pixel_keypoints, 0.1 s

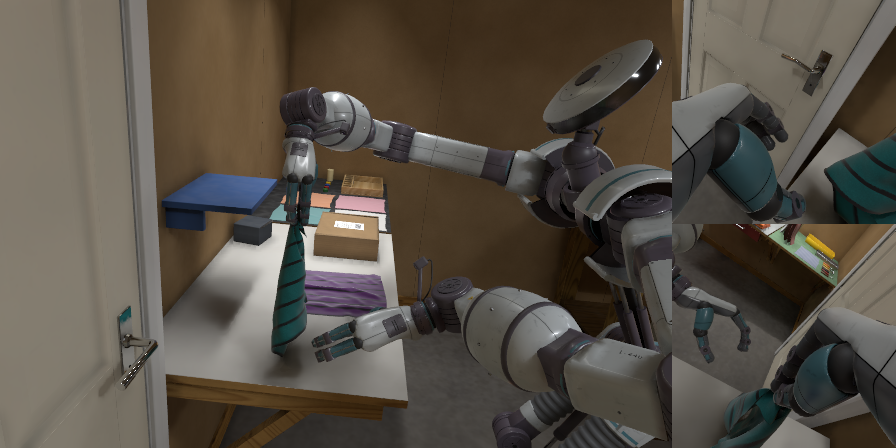R -77 -15 1029, -7 95 31, -8 31 -95, 0, tips 20 50 153, 30 60 154, 5 61 154. L 0 232 959, -66 37 65, 65 -15 75, 71, tips 21 -12 153, 30 -104 154, 6 -103 155. Base. Camera 1509, 7 -95 -32

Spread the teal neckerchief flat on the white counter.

R464405499463484502461489496t505531486i499482491m501490495 L543651508514656509484681504t500500500i500500501m500500500 B500500500
